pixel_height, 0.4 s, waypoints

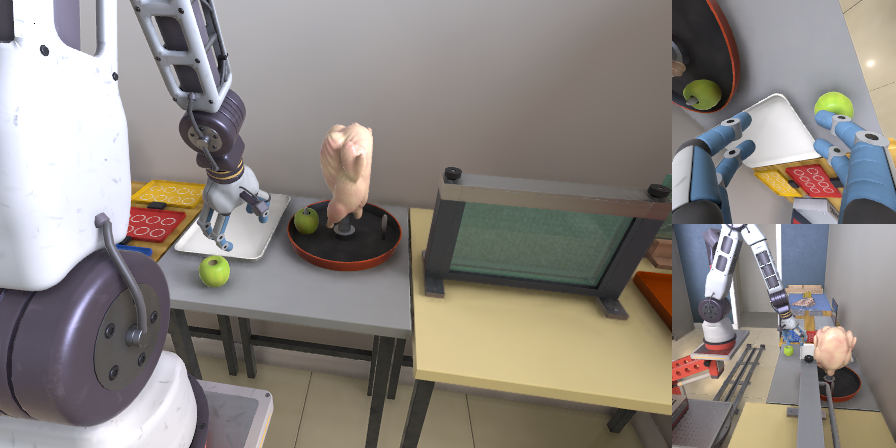R -178 407 611, -4 94 35, -64 25 -73, 70, tips 19 -44 146, 18 43 147, -18 43 146, -18 -43 147. Base. Camera 520, 1 55 84, 100 -3 0

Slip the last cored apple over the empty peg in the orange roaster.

R218250088473526542501t500500500i500500500m500500500r500500500
